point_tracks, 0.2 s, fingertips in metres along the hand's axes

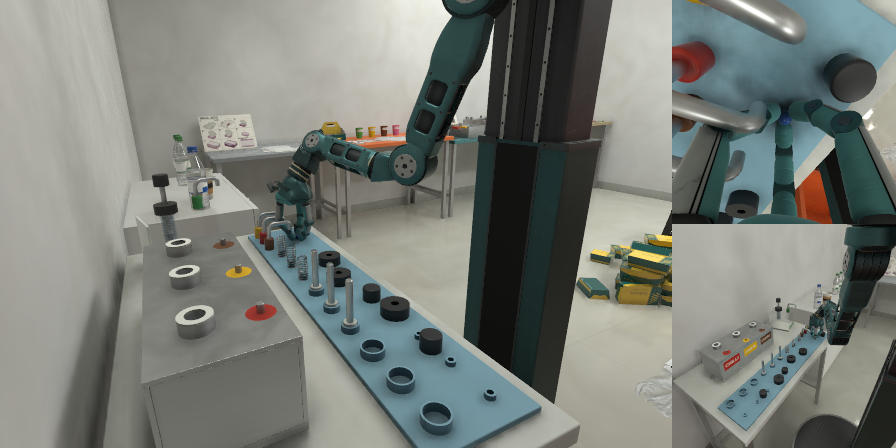R -106 28 1047, 3 95 31, 94 -14 32, 12, tips 0 -13 153, 13 7 153, -13 8 153. Base. Camera 376, -4 -95 -31
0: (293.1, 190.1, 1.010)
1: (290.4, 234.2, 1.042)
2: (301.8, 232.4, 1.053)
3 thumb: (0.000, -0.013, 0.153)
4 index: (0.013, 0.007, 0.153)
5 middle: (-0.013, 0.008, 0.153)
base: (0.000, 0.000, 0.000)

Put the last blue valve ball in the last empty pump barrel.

0: (293.1, 190.2, 1.010)
1: (292.5, 233.9, 1.044)
2: (299.6, 232.8, 1.051)
3 thumb: (0.000, -0.006, 0.149)
4 index: (0.003, 0.001, 0.147)
5 middle: (-0.004, 0.002, 0.147)
